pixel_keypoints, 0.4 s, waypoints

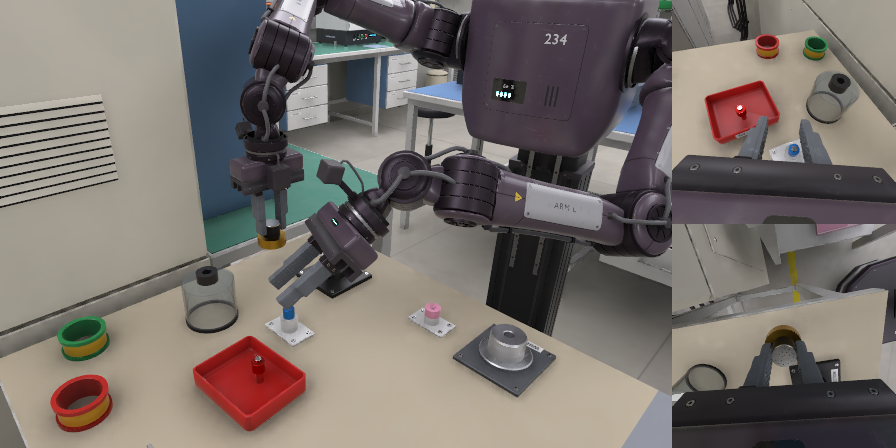R -110 0 828, 0 90 44, 79 -27 55, 28. L -67 83 632, -75 66 4, -32 -42 85, 37. Base. Camera 437, 1 -90 -44

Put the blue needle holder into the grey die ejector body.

R430398499425502504444494495 L519522546448592548458626551 B500500500
